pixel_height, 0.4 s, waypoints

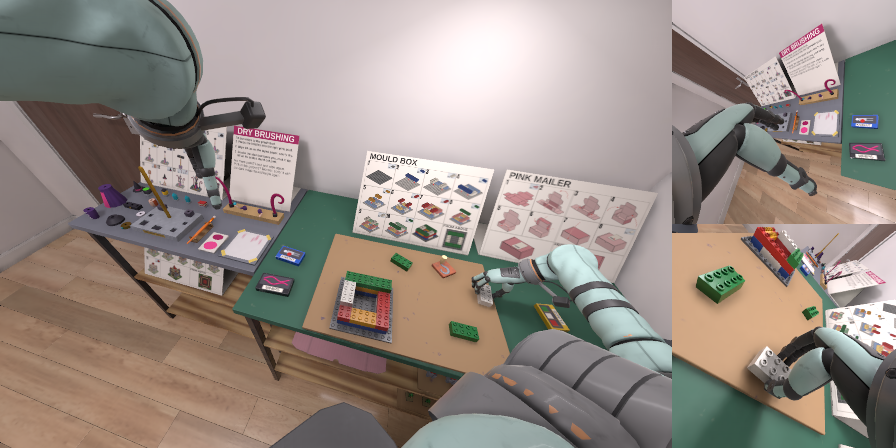R 467 565 351, 0 100 0, -92 0 39, 29, tips 13 17 104, 18 58 105, 4 60 105. L -188 202 302, 0 100 0, 52 0 -86, 81, tips 13 10 103, 18 -89 104, 3 -90 105. Base. Camera 599, 3 67 74, 100 -5 0

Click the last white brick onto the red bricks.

R484287062500499500484t501511498i499493498m500497499 L209185397 B500500500
